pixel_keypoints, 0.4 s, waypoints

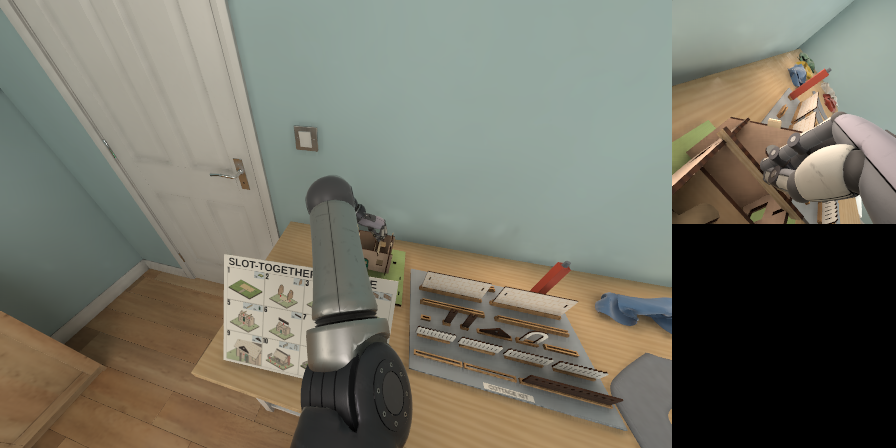R 148 47 782, 24 78 58, 95 -5 -32, 0, tips 13 38 103, 21 43 106, 5 41 105, -9 34 51. Base. Head -75 40. Camera 677, 0 -76 -64

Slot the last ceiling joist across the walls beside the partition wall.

R537477498537519501546519496t499501500i499498499m500499500r500501499 E501500
